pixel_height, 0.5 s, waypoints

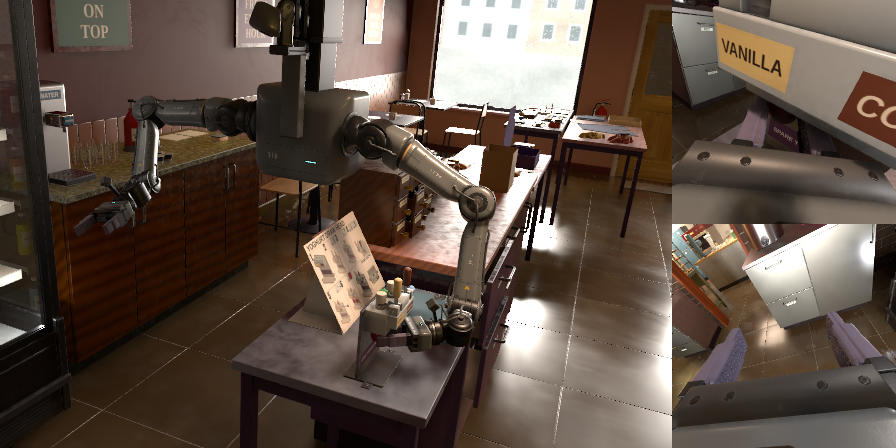R -644 599 1618, -31 24 -92, -91 22 36, 94. L 155 750 1367, -98 7 -16, -16 0 99, 36. Base. Camera 860, 2 32 95, 100 -6 0

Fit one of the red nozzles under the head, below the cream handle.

R092228261 L378335110500500500515 B500500500
